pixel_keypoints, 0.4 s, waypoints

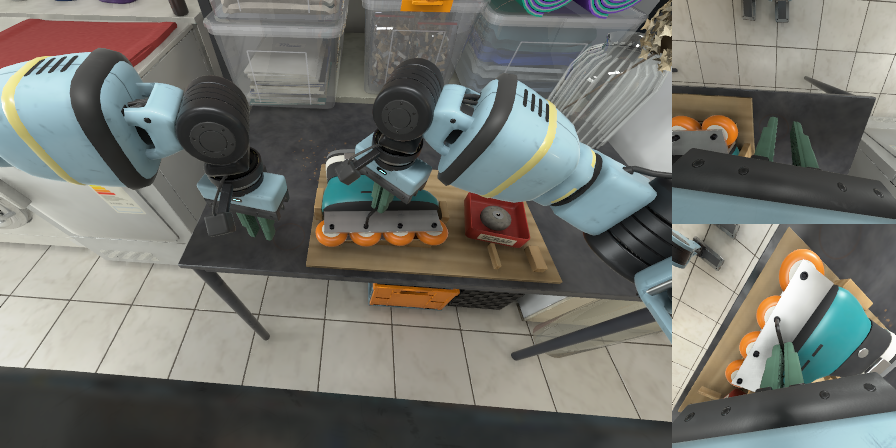R 83 -38 490, -2 53 85, -72 -60 35, 4. L -129 11 453, 1 59 81, -97 -19 15, 20. Base. Camera 1208, 0 -58 -81

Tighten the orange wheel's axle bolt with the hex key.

R560405487550481489544470490 L404433500 B500500500
